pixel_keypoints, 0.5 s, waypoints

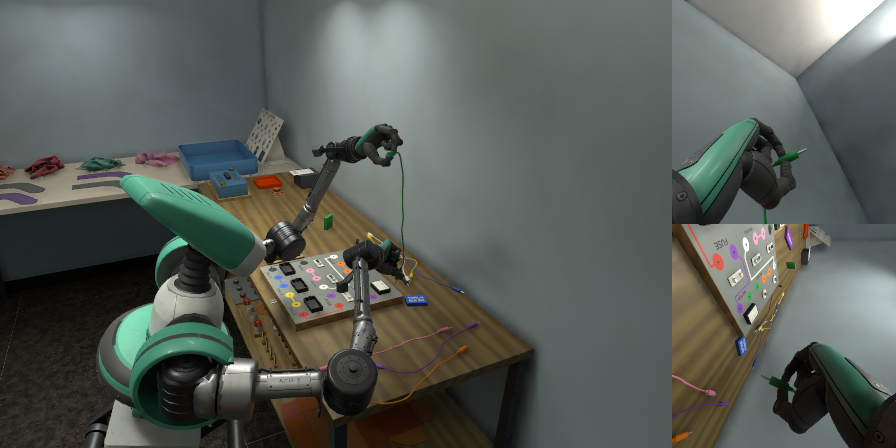R 178 132 1311, 79 47 41, -22 -41 89, 0, tips 18 34 107, 19 55 109, 6 44 67, -9 40 60, -21 40 54. L 141 -161 1122, 56 59 -58, -32 80 51, 1, tips 19 -35 106, 19 -56 107, 6 -45 62, -10 -43 55, -22 -42 50. Base. Camera 1667, 0 -91 -41

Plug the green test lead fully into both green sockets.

R531543500565573500563568500t502519488i504482487m500501496r499501498l500502497 L529358499557400498560392501t501492496i502508495m500501501r500500500l500500501 B509538543
